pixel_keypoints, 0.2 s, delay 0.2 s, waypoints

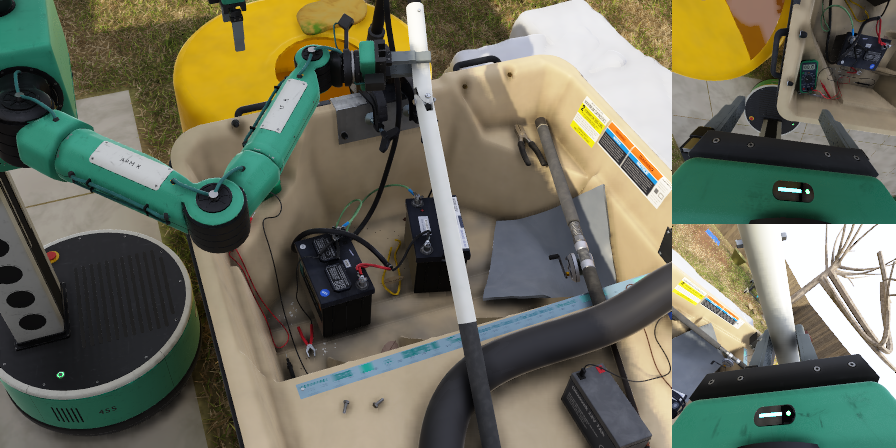R 166 -304 1374, 100 -5 -3, -5 -30 -95, 33. L -220 -415 1557, 1 68 73, 31 69 -65, 110. Camera 1436, -1 -68 -73

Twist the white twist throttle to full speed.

R527278520588262484586255508 L391138500404234500391187500
